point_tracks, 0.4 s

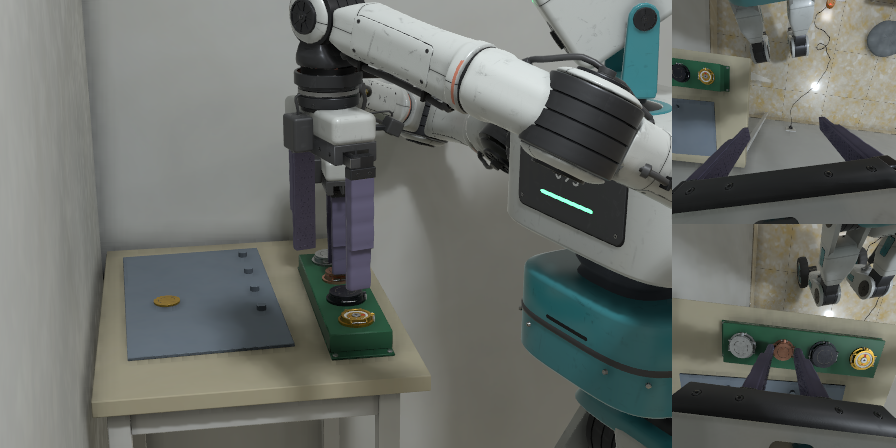R 4 53 1640, 2 95 31, 13 30 -94, 38. L -6 35 1198, 1 95 31, 42 28 -87, 128. Base. Camera 1414, -1 -95 -31
0: (336.2, 180.2, 1.603)
1: (334.9, 252.7, 1.667)
2: (340.1, 265.9, 1.613)
10: (327.9, 146.7, 1.161)
11: (359.2, 277.8, 1.134)
12: (301.8, 236.0, 1.262)
base: (0.000, 0.000, 0.000)

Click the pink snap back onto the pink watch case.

0: (336.2, 182.3, 1.604)
1: (335.7, 256.8, 1.659)
2: (339.1, 265.5, 1.623)
10: (327.9, 146.7, 1.161)
11: (359.3, 277.8, 1.134)
12: (301.8, 236.0, 1.262)
